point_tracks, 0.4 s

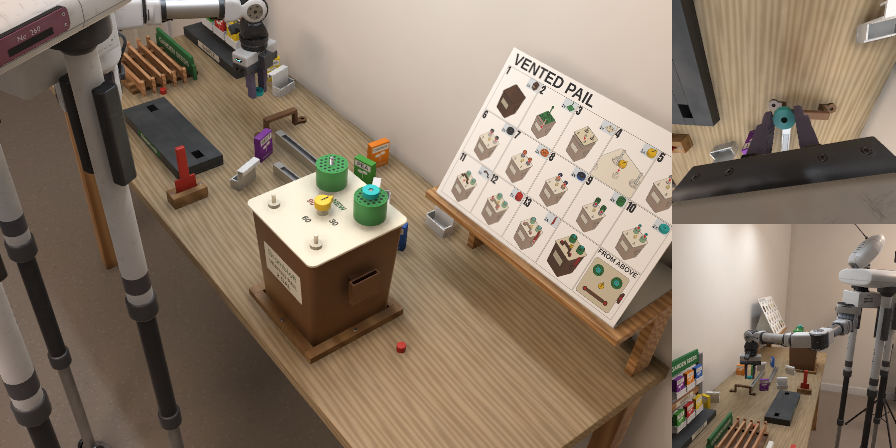R -196 -334 1917, -1 76 66, 61 -52 61, 28. Base. Camera 1117, 1 -76 -65
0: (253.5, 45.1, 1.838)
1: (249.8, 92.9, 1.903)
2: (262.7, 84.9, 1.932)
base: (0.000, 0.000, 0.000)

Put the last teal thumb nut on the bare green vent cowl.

0: (263.3, 44.2, 1.732)
1: (263.9, 92.8, 1.803)
2: (268.1, 88.8, 1.817)
